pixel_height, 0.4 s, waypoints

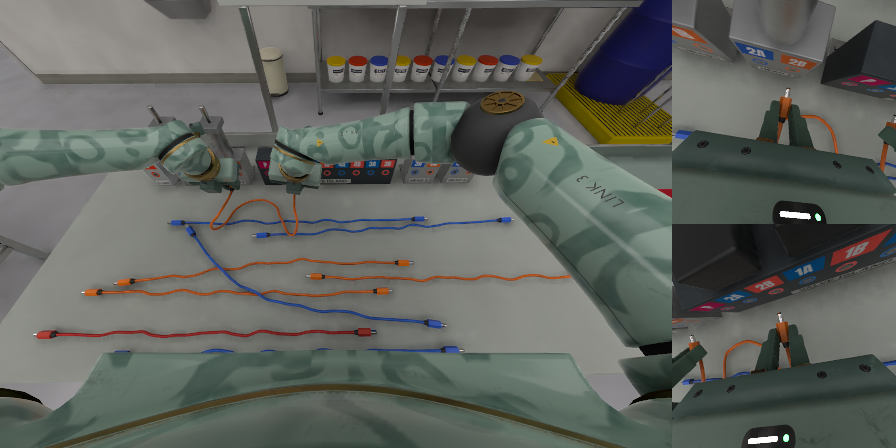R -108 455 402, -19 90 40, 98 21 -2, 14. L -278 453 402, -1 92 40, 100 0 1, 14. Base. Head 0 58. Camera 520, 0 85 53, 100 0 0

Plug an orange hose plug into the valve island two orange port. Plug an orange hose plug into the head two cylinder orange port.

R295186057500499500486 L232186060500501499486 B500500500
